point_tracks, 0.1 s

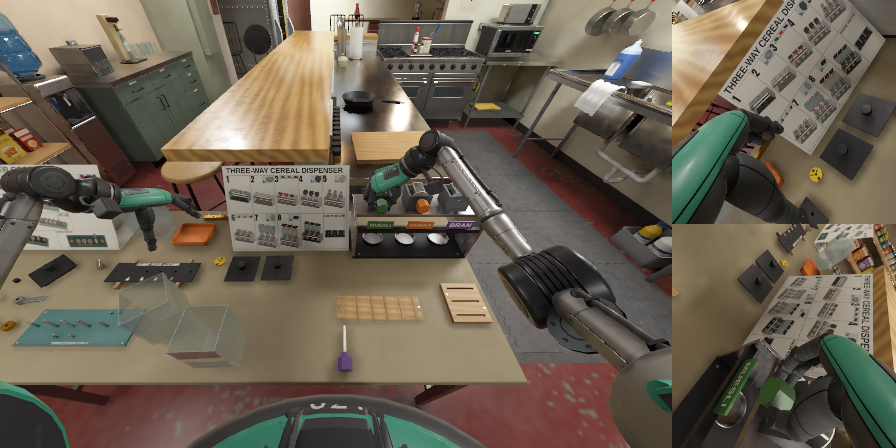R 135 -58 663, 8 52 85, -100 5 6, 27, tips 15 24 125, 23 66 126, 6 66 125, -11 43 56, -22 42 51. L -386 12 536, -1 69 72, -43 65 -63, 96, tips 15 12 123, 21 -106 124, 4 -106 125, -13 -107 122, -28 -104 102. Base. Head 0 45. Camera 1457, 0 -70 -71
0: (385.3, 175.2, 0.560)
1: (388.6, 203.0, 0.661)
2: (372.6, 203.9, 0.664)
3: (0.015, 0.024, 0.125)
4: (0.023, 0.066, 0.126)
5: (0.006, 0.066, 0.125)
6: (-0.011, 0.043, 0.056)
7: (-0.022, 0.042, 0.051)
10: (143.4, 187.4, 0.450)
11: (150.9, 245.1, 0.500)
12: (193.9, 212.9, 0.573)
13: (0.015, 0.012, 0.123)
14: (0.021, -0.106, 0.124)
15: (0.004, -0.106, 0.125)
16: (-0.013, -0.107, 0.122)
17: (-0.028, -0.104, 0.102)
base: (0.000, 0.000, 0.000)
head: (-0.001, 0.784)

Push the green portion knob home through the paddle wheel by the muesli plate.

0: (385.3, 175.2, 0.560)
1: (388.6, 203.0, 0.661)
2: (372.7, 203.9, 0.664)
3: (0.015, 0.023, 0.125)
4: (0.023, 0.067, 0.126)
5: (0.006, 0.067, 0.125)
10: (143.4, 187.4, 0.450)
11: (150.9, 245.0, 0.500)
12: (193.9, 212.9, 0.573)
head: (-0.002, 0.783)
